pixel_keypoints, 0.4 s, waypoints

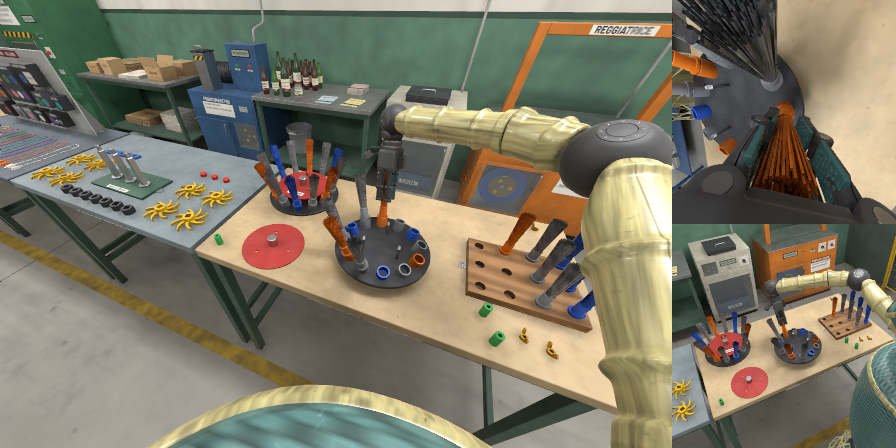R 166 -98 822, -4 92 40, 50 -33 80, 26. Base. Camera 628, 0 -75 -67

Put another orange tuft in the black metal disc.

R553401500544460482553451516 B500500500
